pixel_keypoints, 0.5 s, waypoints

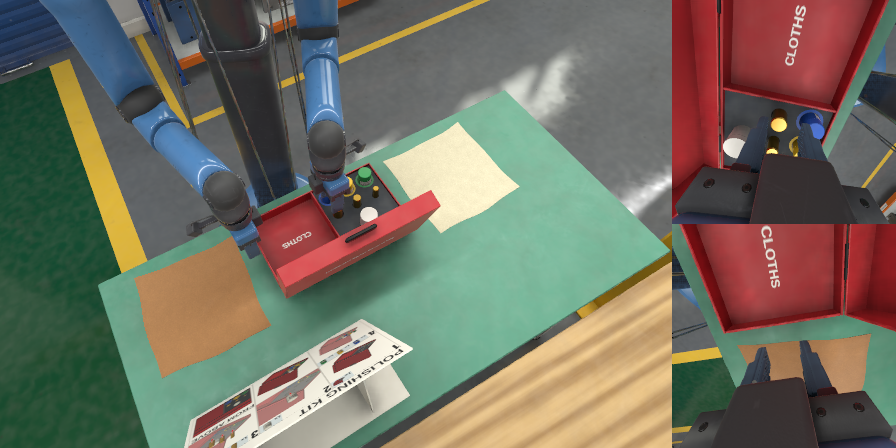R -199 46 1041, 3 48 88, 51 75 -43, 40. L -10 -58 1090, 4 48 88, -51 -74 43, 40. Base. Camera 1843, -4 -48 -88

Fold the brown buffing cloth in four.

R401489500407513500418543500 L492418500 B527368466
